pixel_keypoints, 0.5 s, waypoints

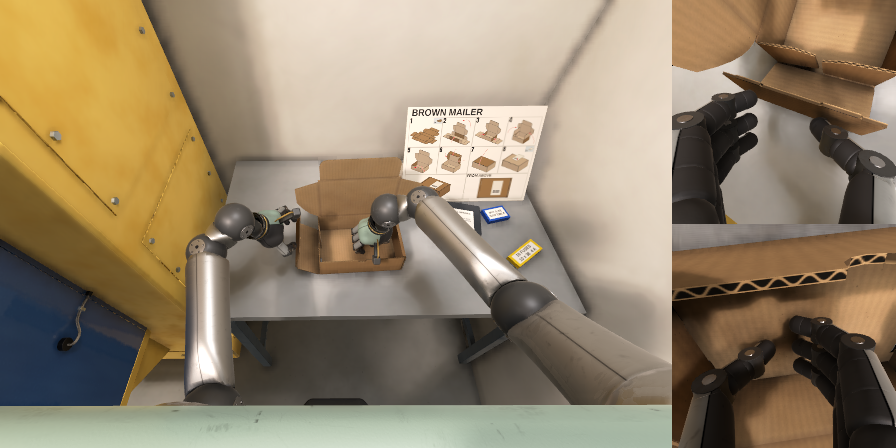R 93 58 905, -10 38 92, -99 0 -11, 15, tips 0 -17 145, 23 14 147, 0 15 147, -23 15 147. L -128 25 825, 32 12 94, 30 93 -22, 49, tips 0 34 145, 23 -33 147, 0 -33 147, -23 -33 146. Base. Head 0 54. Camera 1644, 0 -58 -81

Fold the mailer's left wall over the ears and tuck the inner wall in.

R540513516540532515525533515t500499500i500502504m500500500r500500500 L427510501455533504446493500t500500500i500500500m500500500r500500500 B500500500 E495501
